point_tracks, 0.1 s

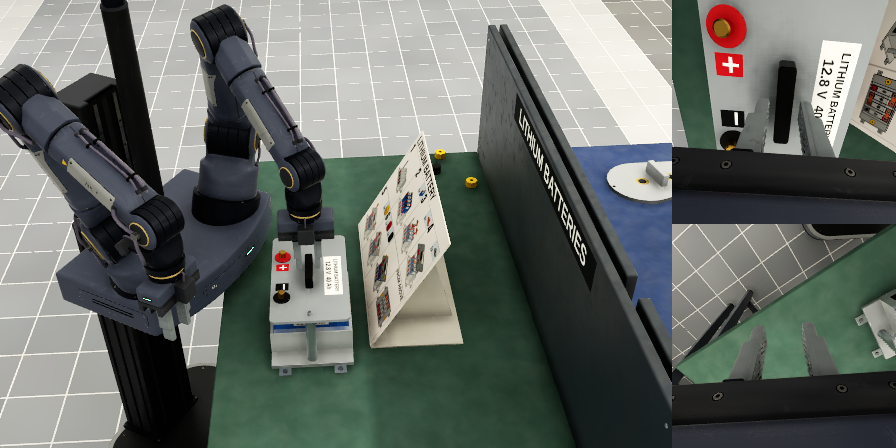R -278 177 1412, 3 80 60, 44 -55 71, 33. L -57 77 1660, 3 80 60, 100 -5 1, 27. Base. Camera 2071, -3 -80 -60
0: (165.4, 271.5, 1.340)
1: (167.0, 334.0, 1.393)
2: (184.7, 314.5, 1.431)
10: (304.1, 213.4, 1.588)
11: (318.9, 260.1, 1.660)
12: (295.9, 261.2, 1.659)
base: (0.000, 0.000, 0.000)

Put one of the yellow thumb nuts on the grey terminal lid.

0: (165.4, 271.3, 1.341)
1: (167.0, 333.8, 1.393)
2: (184.7, 314.4, 1.431)
10: (305.8, 193.5, 1.575)
11: (325.9, 240.8, 1.648)
12: (292.0, 243.1, 1.645)
